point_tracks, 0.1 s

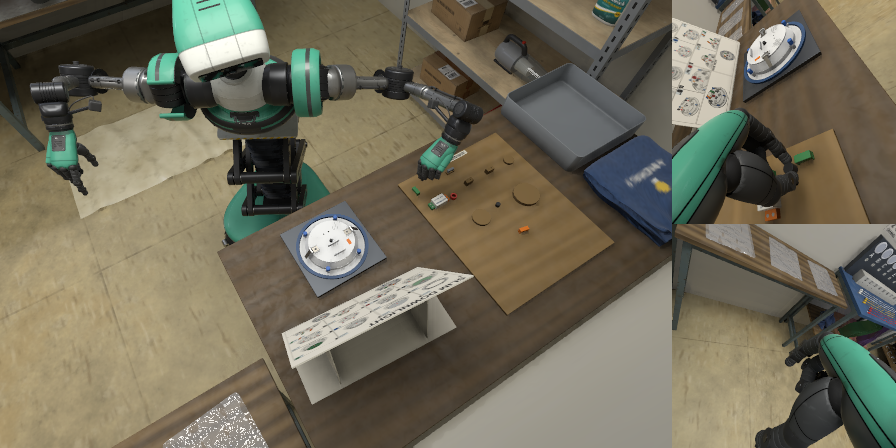R -663 -127 1085, 3 50 87, 2 87 -50, 55, tips 15 -1 125, 15 94 125, 6 43 74, -10 40 66, -22 39 60. L 273 -149 1223, 3 50 86, 74 -59 32, 1, tips 15 -36 124, 16 -60 125, 6 -44 65, -10 -41 57, -21 -41 52. Base. Camera 1870, -3 -50 -87
0: (60.6, 146.2, 0.981)
1: (92.1, 164.8, 1.104)
2: (84.1, 187.3, 1.066)
3: (0.015, -0.001, 0.125)
4: (0.015, 0.094, 0.125)
5: (0.006, 0.043, 0.074)
6: (-0.010, 0.040, 0.066)
7: (-0.022, 0.039, 0.060)
10: (432.0, 147.6, 1.120)
11: (427.4, 172.0, 1.227)
12: (422.7, 175.9, 1.220)
13: (0.015, -0.036, 0.124)
14: (0.016, -0.060, 0.125)
15: (0.006, -0.044, 0.065)
16: (-0.010, -0.041, 0.057)
17: (-0.021, -0.041, 0.052)
base: (0.000, 0.000, 0.000)

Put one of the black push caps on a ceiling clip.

0: (60.5, 146.3, 0.981)
1: (92.1, 165.0, 1.104)
2: (84.1, 187.4, 1.066)
4: (0.015, 0.094, 0.126)
5: (0.006, 0.043, 0.075)
6: (-0.010, 0.040, 0.067)
7: (-0.021, 0.039, 0.060)
10: (418.7, 152.2, 1.091)
11: (414.4, 176.7, 1.199)
12: (410.6, 181.0, 1.191)
13: (0.016, -0.043, 0.122)
14: (0.016, -0.053, 0.123)
16: (-0.011, -0.042, 0.057)
